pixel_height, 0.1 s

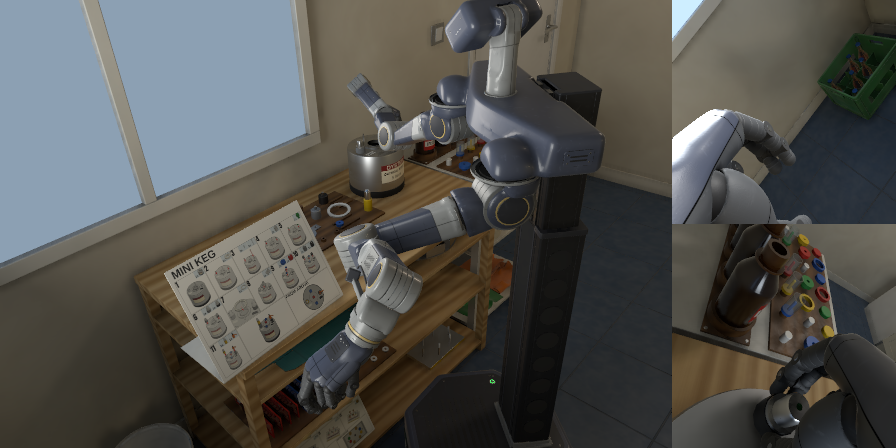R 132 786 1918, 0 100 0, 92 0 39, 29, tips 13 24 124, 24 68 125, 6 68 125, -10 43 56, -22 42 51. L -66 721 622, 0 100 0, 93 0 37, 45, tips 15 -17 124, 24 -76 126, 7 -77 125, -10 -40 66, -21 -39 60. Base. Camera 979, -4 52 85, 100 8 0

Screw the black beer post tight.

R387132192500493500503t500498500i500502500m500502500r500499500l501499501 L332396258500500500499t500500500i500500500r500500499l500500500
